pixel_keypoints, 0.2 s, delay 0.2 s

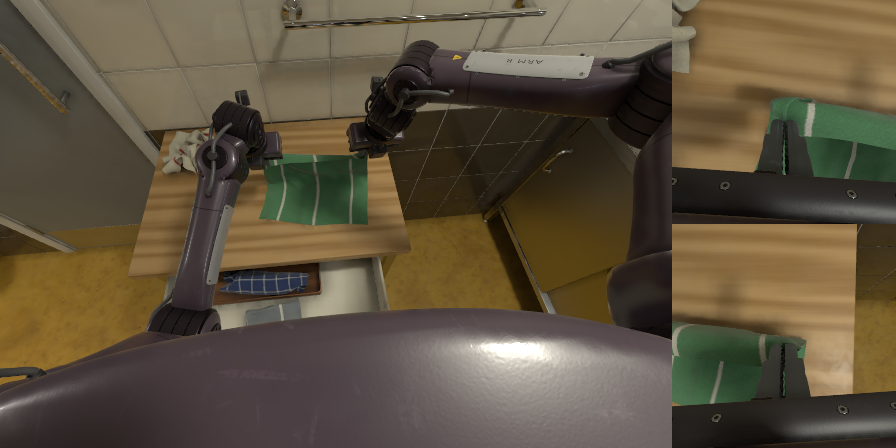R 69 -182 690, -14 8 99, 97 -16 15, 2. L -178 -157 693, -4 8 100, 100 -9 5, 2. Base. Camera 788, 0 -47 -88

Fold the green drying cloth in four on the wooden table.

R543366507522395505534394506 L417366511437393509425394510
